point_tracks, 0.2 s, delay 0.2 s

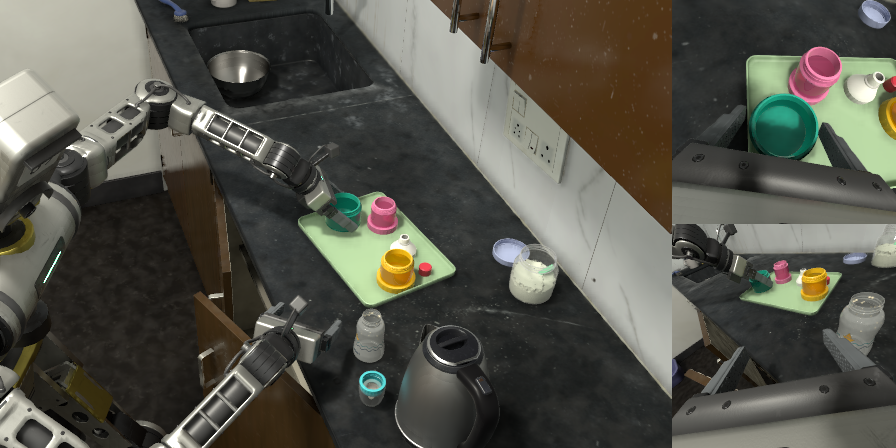R -51 172 1540, 31 -25 92, 93 26 -25, 102. L 19 -30 1853, 63 48 62, 24 64 -73, 100. Base. Camera 1207, 4 -76 -65
0: (282.4, 342.1, 1.430)
1: (276.2, 307.6, 1.555)
2: (338.1, 327.0, 1.525)
10: (308.6, 181.6, 1.779)
11: (350.8, 226.9, 1.809)
12: (337.3, 192.7, 1.897)
base: (0.000, 0.000, 0.000)

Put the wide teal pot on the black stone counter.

10: (308.5, 181.6, 1.779)
11: (349.0, 222.6, 1.820)
12: (338.8, 196.7, 1.887)
